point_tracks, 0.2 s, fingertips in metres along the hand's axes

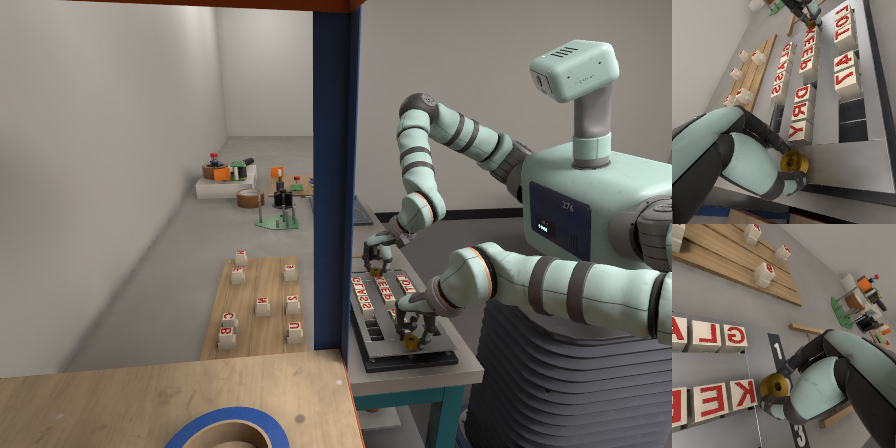R 95 110 890, -2 93 37, -78 -25 58, 12, tips 13 23 104, 13 56 105, 5 37 53. L 133 202 659, -2 93 38, 76 26 -60, 12, tips 13 -23 104, 13 -57 105, 6 -38 53. Base. Camera 470, 2 -93 -37
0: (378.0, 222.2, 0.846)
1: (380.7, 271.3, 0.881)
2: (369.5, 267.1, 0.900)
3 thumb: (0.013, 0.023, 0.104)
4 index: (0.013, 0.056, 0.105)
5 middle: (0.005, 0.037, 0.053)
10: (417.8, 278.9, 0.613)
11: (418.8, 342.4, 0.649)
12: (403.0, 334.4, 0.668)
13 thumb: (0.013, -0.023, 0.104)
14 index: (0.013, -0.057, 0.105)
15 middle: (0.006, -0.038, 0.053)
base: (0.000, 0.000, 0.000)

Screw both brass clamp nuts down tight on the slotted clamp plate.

0: (378.4, 221.8, 0.845)
1: (379.0, 270.1, 0.884)
2: (371.9, 267.4, 0.896)
3 thumb: (0.014, 0.032, 0.102)
4 index: (0.014, 0.045, 0.102)
5 middle: (0.005, 0.038, 0.052)
10: (418.4, 278.9, 0.613)
11: (416.4, 341.0, 0.652)
12: (406.5, 335.9, 0.664)
13 thumb: (0.013, -0.028, 0.103)
14 index: (0.014, -0.050, 0.104)
base: (0.000, 0.000, -0.001)
